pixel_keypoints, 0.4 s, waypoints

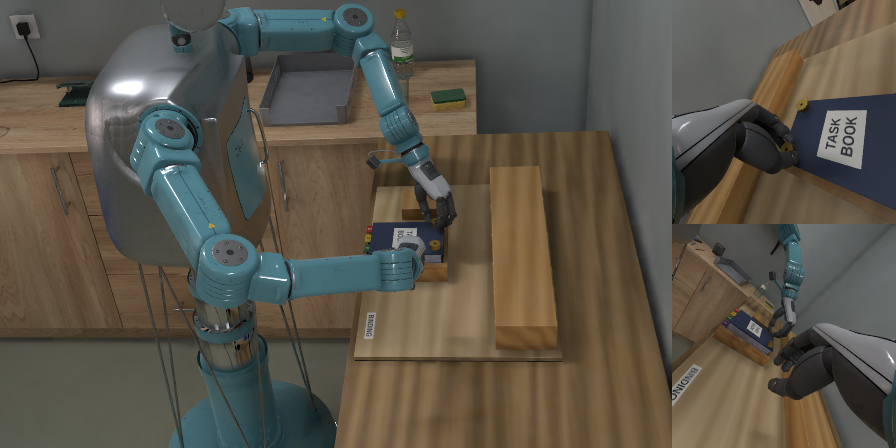R 147 99 1799, 20 56 80, 26 -82 51, 21, tips 15 29 125, 24 64 126, 6 65 125. L 215 -7 2053, 10 81 58, -68 -37 64, 13, tips 17 -33 124, 23 -60 124, 6 -62 125. Base. Camera 2138, -10 -81 -58

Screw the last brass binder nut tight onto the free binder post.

R566525500573592499579560501t499500500i500500500m500500500 L595425500593492498601496502t497485495i500504499m499507497 B500500500
